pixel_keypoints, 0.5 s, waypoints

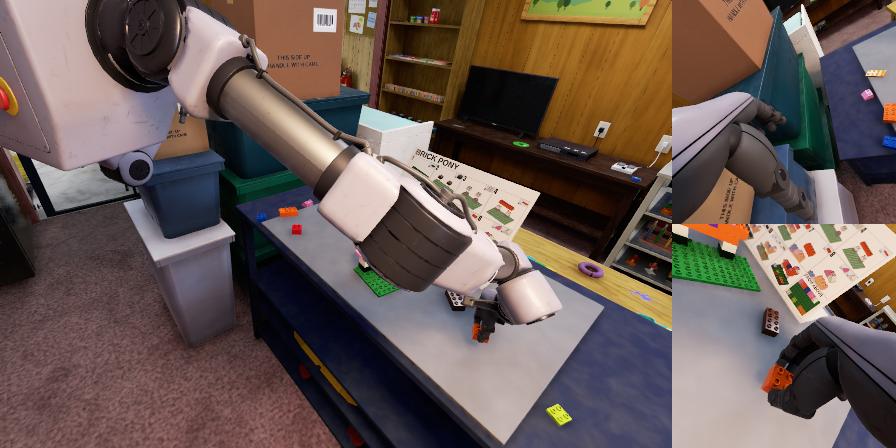R 320 232 724, -6 84 53, 33 -49 81, 25, tips 15 25 124, 22 66 125, 5 66 125, -12 42 56, -28 40 51. L -435 -341 1035, -5 84 53, -46 45 -76, 96, tips 15 12 123, 26 -105 124, 5 -106 125, -16 -106 122, -40 -102 103. Base. Camera 642, 5 -84 -53

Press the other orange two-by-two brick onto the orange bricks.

R661595500643663509643648492t504535486i499482494m500483493r500500500l500500501 L355276500347343500375332500 B469529640
